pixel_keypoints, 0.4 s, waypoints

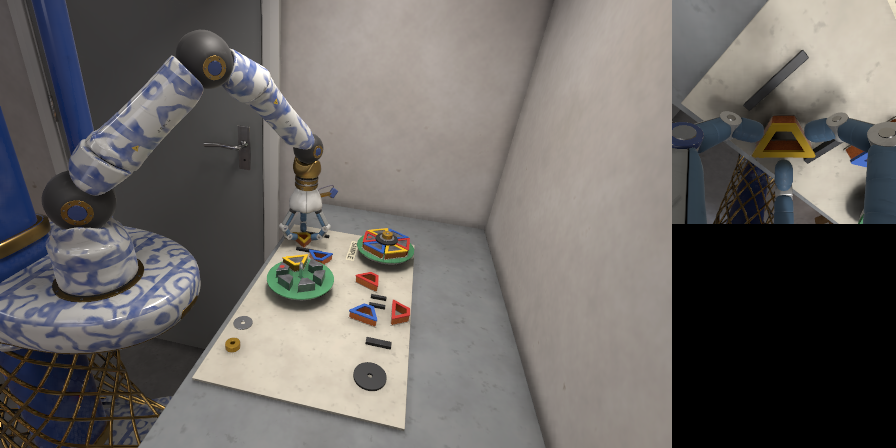R -89 35 1060, -8 88 47, 11 47 -87, 42, tips 0 -29 132, 25 15 132, -25 14 132. Base. Camera 561, 8 -88 -47

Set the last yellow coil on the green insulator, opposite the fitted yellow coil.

R469458500467511495468524506t500507500i495498500m505498500 B500500500
